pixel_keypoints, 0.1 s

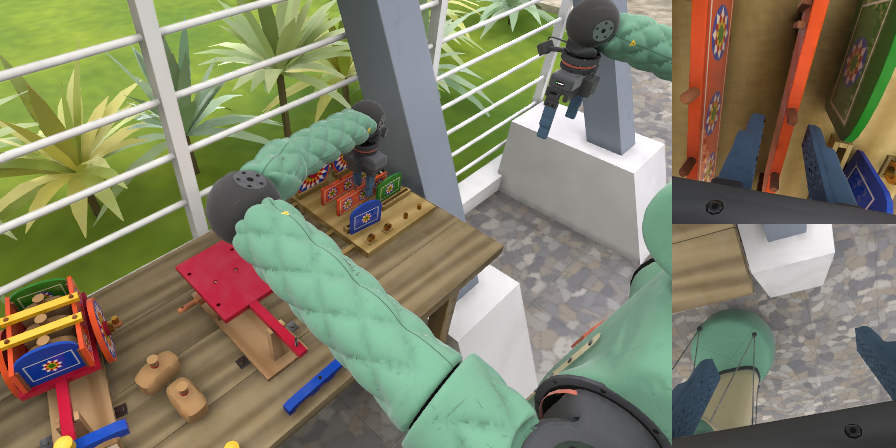R 474 -218 1030, 0 74 67, 73 -46 50, 110. L 72 -95 1279, 0 74 67, 68 49 -55, 32. Base. Camera 833, 0 -74 -67

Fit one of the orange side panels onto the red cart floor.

R738267500 L528389500529448507523443493 B500500500
